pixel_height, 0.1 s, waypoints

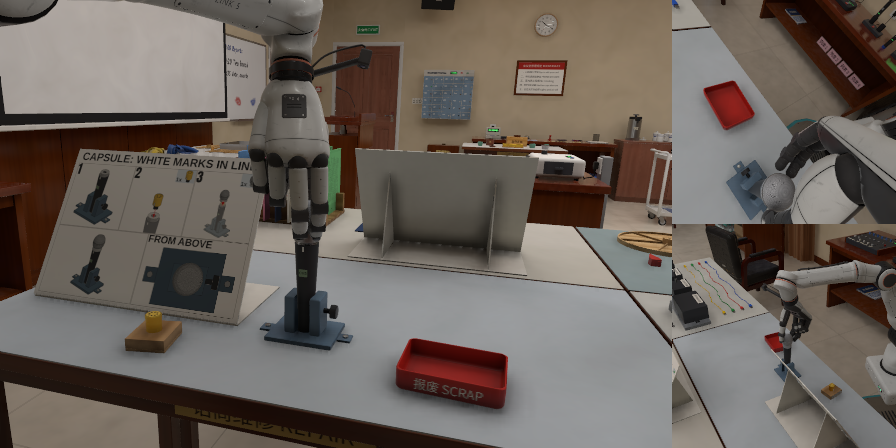R -40 161 745, -1 94 34, 8 34 -94, 58, tips 22 27 177, 33 106 178, 9 106 178, -14 57 94, -30 56 84. Camera 364, 1 23 97, 100 -3 0

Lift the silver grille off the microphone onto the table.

R304212203500561502501t500499500i501500500m500502500r500500500l500500500
